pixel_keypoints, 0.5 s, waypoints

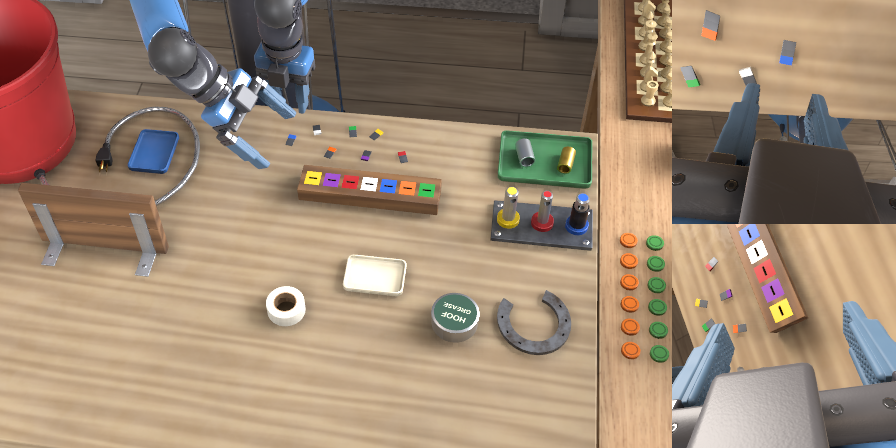R -105 -146 1624, 67 54 50, -40 84 -37, 94. L -84 -224 1775, 6 61 79, -96 -20 22, 40. Camera 1338, -5 -62 -79

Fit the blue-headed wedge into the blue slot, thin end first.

R387331532453350529438422514 L448245501438313501469322501
